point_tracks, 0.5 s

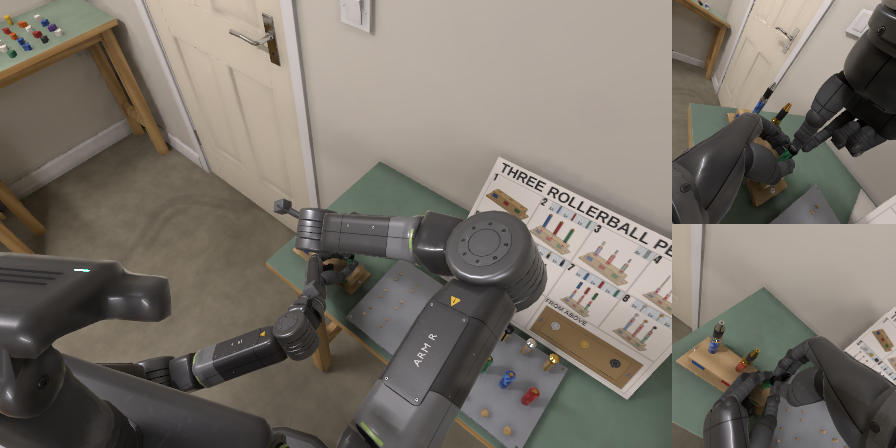R 30 55 924, 5 61 79, 61 -65 46, 4, tips 15 37 124, 24 57 125, 6 55 126, -10 42 56, -22 42 51. L 30 80 957, 81 -25 53, 55 65 -53, 10, tips 15 -34 124, 24 -58 126, 6 -59 127, -10 -43 56, -22 -42 51. Base. Camera 868, -5 -61 -79
0: (348.1, 213.6, 0.829)
1: (345.9, 252.6, 0.919)
2: (352.7, 244.9, 0.930)
3: (0.015, 0.037, 0.124)
4: (0.024, 0.057, 0.125)
5: (0.006, 0.055, 0.126)
6: (-0.010, 0.042, 0.056)
7: (-0.022, 0.042, 0.051)
10: (302.4, 276.3, 0.893)
11: (352.4, 263.9, 0.949)
12: (344.9, 254.6, 0.965)
13: (0.015, -0.034, 0.124)
14: (0.024, -0.058, 0.126)
15: (0.006, -0.059, 0.127)
16: (-0.010, -0.043, 0.056)
17: (-0.022, -0.042, 0.051)
base: (0.000, 0.000, 0.000)

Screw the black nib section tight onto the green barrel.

0: (347.9, 213.1, 0.829)
1: (344.8, 248.0, 0.925)
2: (354.0, 249.2, 0.922)
3: (0.016, 0.049, 0.121)
4: (0.022, 0.052, 0.123)
5: (0.006, 0.049, 0.123)
6: (-0.010, 0.043, 0.056)
10: (302.3, 276.6, 0.893)
11: (351.2, 262.7, 0.952)
12: (346.1, 256.4, 0.962)
13: (0.015, -0.043, 0.121)
14: (0.023, -0.053, 0.124)
15: (0.005, -0.050, 0.123)
